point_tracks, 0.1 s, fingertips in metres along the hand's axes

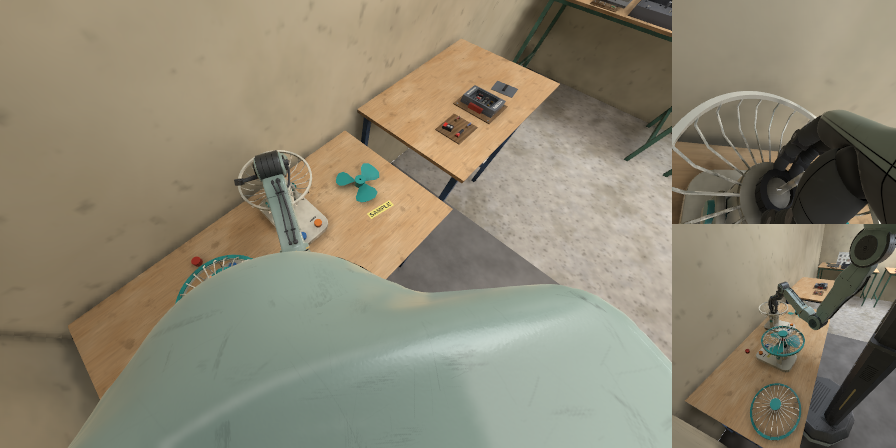R -211 -145 906, -1 46 89, -18 -87 45, 45, tips 20 24 149, 31 88 150, 8 89 150, -13 51 68. Base. Camera 915, 0 -46 -89
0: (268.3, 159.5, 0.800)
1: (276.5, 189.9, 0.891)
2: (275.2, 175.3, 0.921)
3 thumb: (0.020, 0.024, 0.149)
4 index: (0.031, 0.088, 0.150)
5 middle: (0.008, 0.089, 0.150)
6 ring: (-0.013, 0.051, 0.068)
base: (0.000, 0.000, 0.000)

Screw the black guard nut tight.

0: (268.3, 159.8, 0.799)
1: (274.6, 188.5, 0.894)
2: (277.7, 177.1, 0.917)
3 thumb: (0.021, 0.043, 0.145)
4 index: (0.030, 0.077, 0.148)
5 middle: (0.007, 0.079, 0.147)
6 ring: (-0.013, 0.052, 0.068)
